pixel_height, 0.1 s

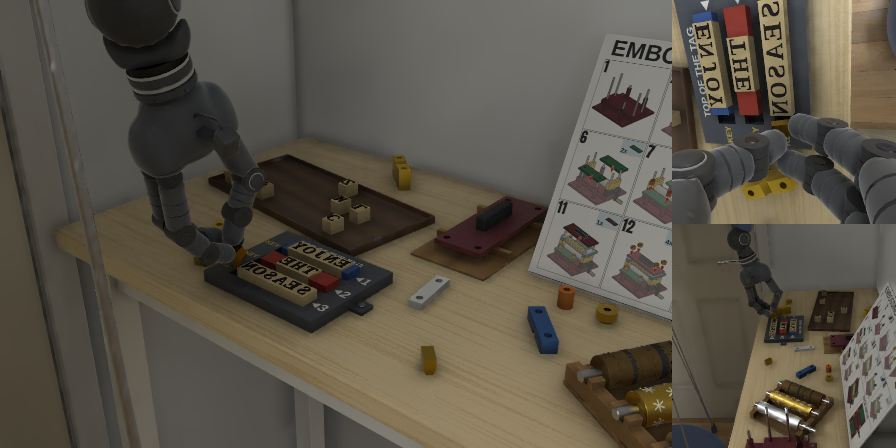R -125 363 744, 19 96 22, -74 29 -61, 0, tips 0 -9 175, 15 13 179, -15 5 176. Base. Camera 423, -1 43 90, 100 2 0

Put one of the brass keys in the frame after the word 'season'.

R226229064493501507501t500508496i500490496m500498499 B500500500
